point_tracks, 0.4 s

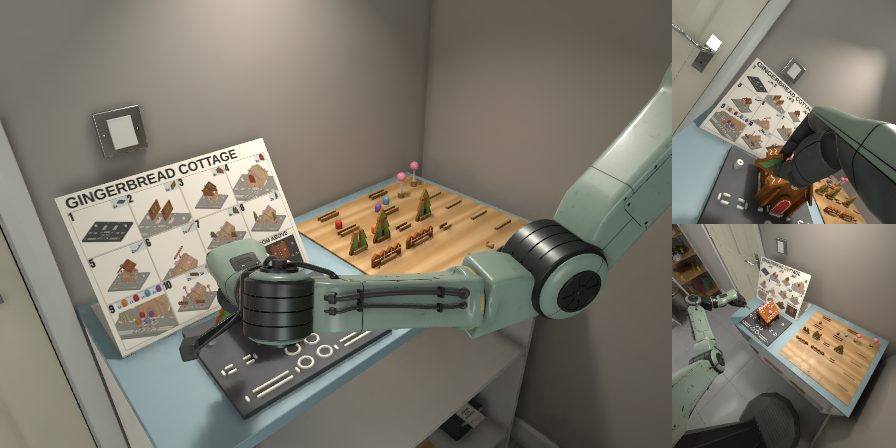R -154 120 749, -11 55 83, -42 -78 46, 0, tips 20 46 149, 22 65 151, 8 54 76, -13 52 67. Camera 631, -4 -87 -50
0: (229.0, 263.7, 0.649)
1: (236.3, 307.1, 0.744)
2: (232.1, 295.8, 0.753)
3: (0.020, 0.046, 0.149)
4: (0.022, 0.065, 0.151)
5: (0.008, 0.054, 0.076)
6: (-0.013, 0.052, 0.067)

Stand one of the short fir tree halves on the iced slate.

0: (236.6, 308.2, 0.687)
1: (241.8, 344.3, 0.781)
2: (237.7, 333.2, 0.790)
3: (0.022, 0.057, 0.146)
4: (0.024, 0.054, 0.147)
5: (0.008, 0.053, 0.076)
